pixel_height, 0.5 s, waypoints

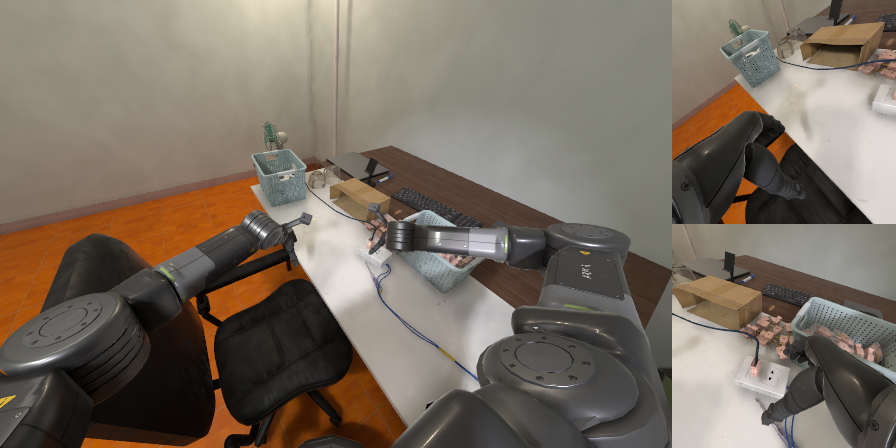R 167 523 549, -32 88 34, 73 0 69, 93, tips 15 -8 124, 21 101 125, 4 101 126, -13 101 122, -27 97 106. L -123 514 502, 25 97 6, 23 0 -97, 89, tips 16 5 124, 21 -99 125, 4 -99 125, -13 -99 121, -28 -99 105. Camera 646, 1 63 78, 100 -2 0

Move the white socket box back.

R381242162500500500500t500500500i500500500m500500500r500500500l499503499 L293249132500500500501t500500500i500499500m500499500r500500500l500500500
